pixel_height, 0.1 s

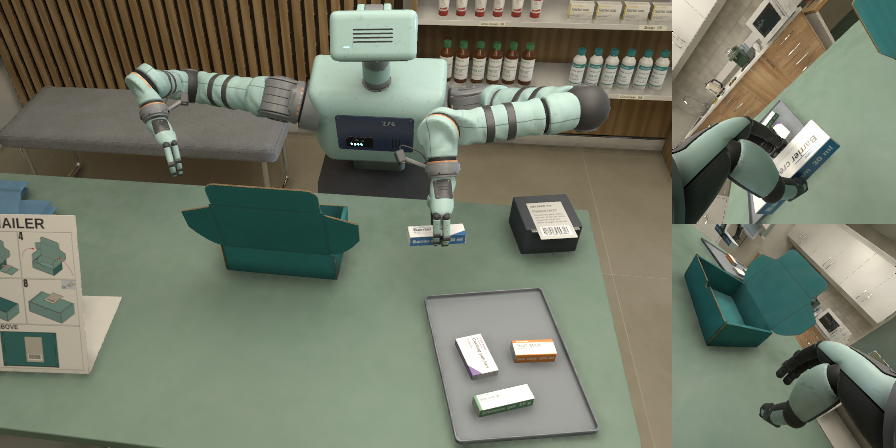R -397 836 1143, 9 97 -24, 35 -25 -90, 35, tips 13 15 104, 18 63 105, 4 63 105. L 165 839 899, 0 100 -6, -5 6 100, 29, tips 13 -17 104, 18 -58 105, 3 -58 105. Base. Camera 967, -3 67 75, 100 4 0

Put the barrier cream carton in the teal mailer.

R175167132500500500501t500500500m500501500 L408220132498504500485t501484496i499509498m500506498 B500500500
